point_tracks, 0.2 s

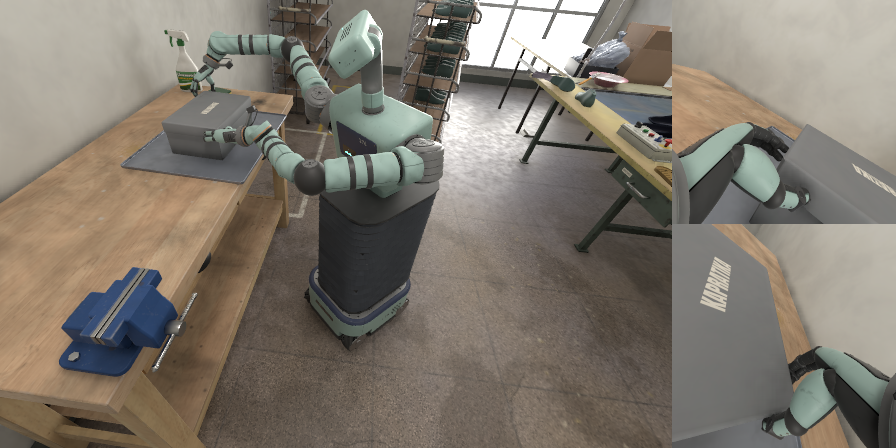R -537 -528 1275, -7 72 69, -79 38 -48, 47, tips 7 8 104, 15 70 105, 3 65 104. L -408 -312 1054, -57 -33 75, 81 -36 46, 49, tips 13 -9 104, 18 -71 105, 3 -69 105. Camera 1490, 7 -74 -67
0: (197.8, 63.5, 1.192)
1: (212.5, 93.3, 1.291)
2: (196.5, 96.3, 1.260)
3: (0.007, 0.008, 0.104)
4: (0.015, 0.070, 0.105)
5: (0.003, 0.065, 0.104)
10: (226.1, 135.3, 0.964)
11: (225.1, 129.0, 1.070)
12: (205.0, 133.5, 1.038)
13: (0.013, -0.009, 0.104)
14: (0.018, -0.071, 0.105)
15: (0.003, -0.069, 0.105)

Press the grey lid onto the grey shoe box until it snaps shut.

0: (197.5, 62.8, 1.193)
1: (212.4, 92.6, 1.293)
2: (196.0, 95.6, 1.260)
3: (0.009, 0.008, 0.104)
10: (226.5, 135.5, 0.961)
11: (225.4, 129.2, 1.067)
12: (205.4, 133.7, 1.036)
13: (0.013, -0.008, 0.104)
14: (0.018, -0.070, 0.105)
